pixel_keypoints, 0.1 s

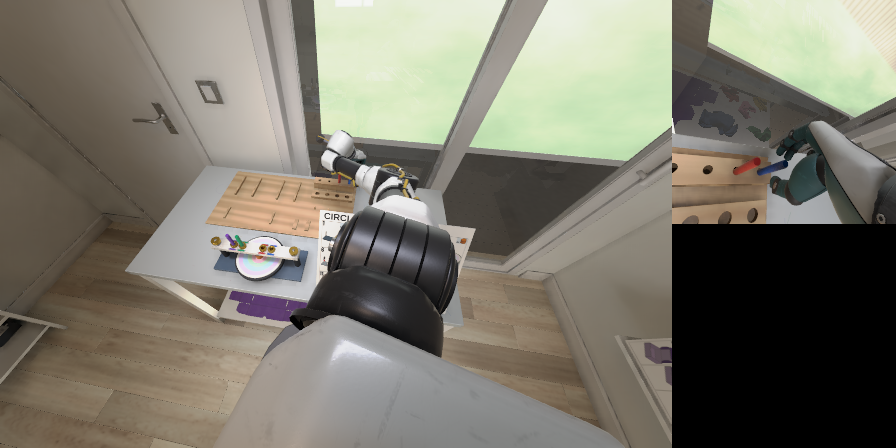R 62 -226 955, 0 60 80, 56 -67 49, 30, tips 15 24 124, 24 69 126, 6 70 125, -10 40 66, -21 39 60. Base. Head -67 53. Camera 1549, 0 -60 -80

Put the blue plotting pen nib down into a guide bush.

R515383500511423503516416497t500505500i500494500m500495500r500500500l500500500 B500500500 E500500
